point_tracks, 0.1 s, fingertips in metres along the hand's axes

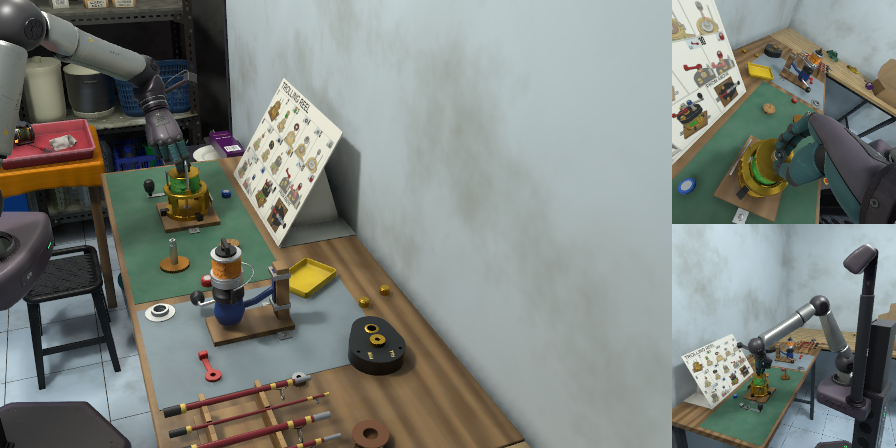R -364 -139 1602, 16 84 52, 36 43 -82, 13, tips 14 32 124, 24 61 126, 6 59 125, -10 43 56, -22 42 51. Base. Camera 794, 3 -88 -48
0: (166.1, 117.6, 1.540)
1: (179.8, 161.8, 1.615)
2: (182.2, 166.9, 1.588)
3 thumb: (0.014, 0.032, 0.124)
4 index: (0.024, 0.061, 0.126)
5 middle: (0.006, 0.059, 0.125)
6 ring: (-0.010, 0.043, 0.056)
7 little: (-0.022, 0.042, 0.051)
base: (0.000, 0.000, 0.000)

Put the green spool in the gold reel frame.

0: (167.2, 130.3, 1.554)
1: (181.2, 174.5, 1.624)
2: (182.7, 177.7, 1.608)
3 thumb: (0.017, 0.047, 0.119)
4 index: (0.023, 0.051, 0.122)
5 middle: (0.005, 0.053, 0.122)
6 ring: (-0.011, 0.043, 0.055)
7 little: (-0.021, 0.041, 0.051)
